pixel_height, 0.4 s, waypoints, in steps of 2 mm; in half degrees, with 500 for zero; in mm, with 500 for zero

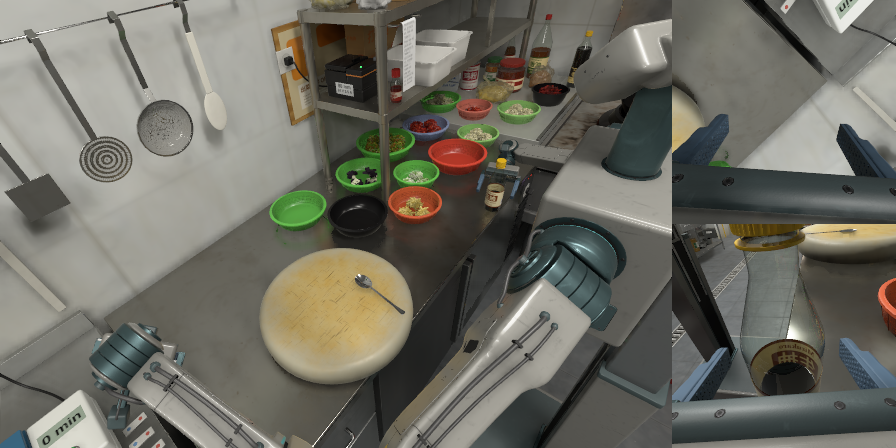R 509 821 1088, -49 34 -80, -86 0 52, 110. L -432 565 349, -46 75 48, -86 -50 -5, 110. Camera 1715, -8 64 77, 99 12 0

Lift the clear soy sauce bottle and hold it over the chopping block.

R494191447500500500428 L144352575
